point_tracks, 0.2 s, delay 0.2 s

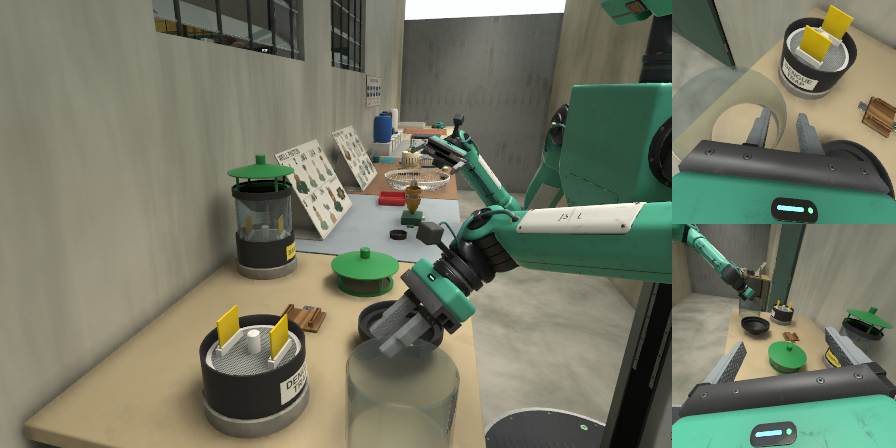R 263 -173 1072, -52 34 -78, -80 -52 31, 110. L 69 162 564, -73 68 6, -21 -31 93, 36. Base. Camera 1290, -1 -95 -32
0: (446.4, 149.6, 1.166)
1: (454.2, 170.1, 1.052)
2: (412.0, 147.2, 1.092)
10: (447.3, 280.6, 0.558)
11: (377.6, 326.6, 0.591)
12: (390.6, 349.4, 0.538)
base: (0.000, 0.000, 0.000)

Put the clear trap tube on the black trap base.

0: (446.5, 149.7, 1.166)
1: (454.3, 170.1, 1.053)
2: (412.2, 147.2, 1.092)
10: (440.6, 289.4, 0.559)
11: (371.3, 334.7, 0.592)
12: (383.6, 358.2, 0.540)
